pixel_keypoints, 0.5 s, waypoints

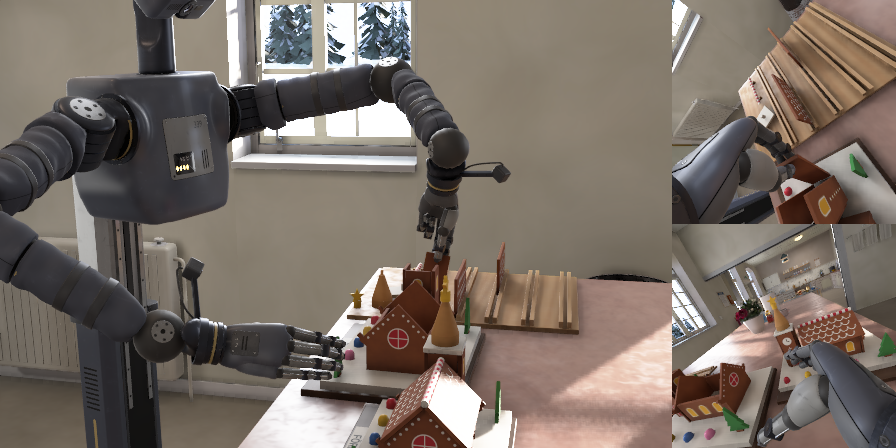R -45 185 1280, 58 27 77, 81 -9 -58, 96, tips 15 -12 123, 21 106 124, 4 106 125, -13 107 122, -28 104 102. L 197 60 1647, -20 98 1, -18 -2 -98, 1, tips 15 -39 124, 24 -54 125, 7 -55 125, -10 -42 56, -22 -41 51. Base. Camera 1480, -2 -98 -22

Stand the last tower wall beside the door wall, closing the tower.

R417662500i500500500r500500500 L600455481595549491595547488t502483494i498509496m499508496r499500500l501501501 B500500500
